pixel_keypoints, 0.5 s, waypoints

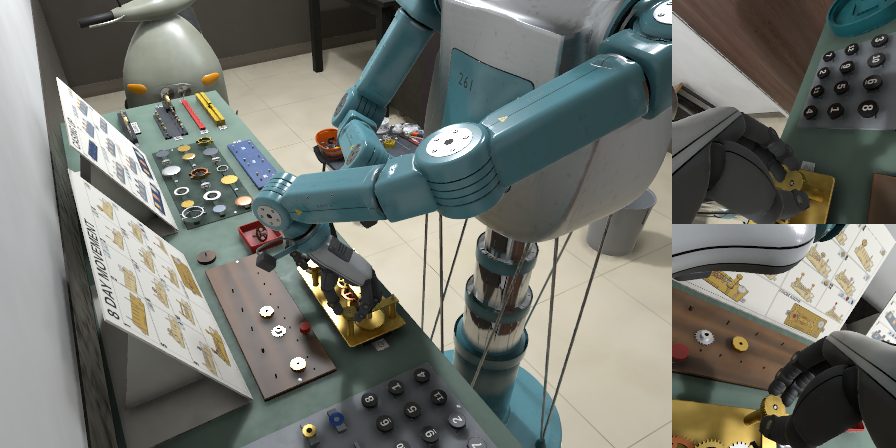R -41 68 988, 4 81 59, -100 -1 8, 19, tips 14 29 124, 24 63 125, 7 63 125. L 22 142 883, 4 81 59, -97 -10 20, 19, tips 15 -29 125, 25 -63 125, 6 -64 124. Base. Camera 717, -4 -81 -59

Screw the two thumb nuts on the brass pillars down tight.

R473474500486544514467562486t500496500i500505500m500505500 L510541501500634484524616517t500505500i500495500m500496500 B499500500
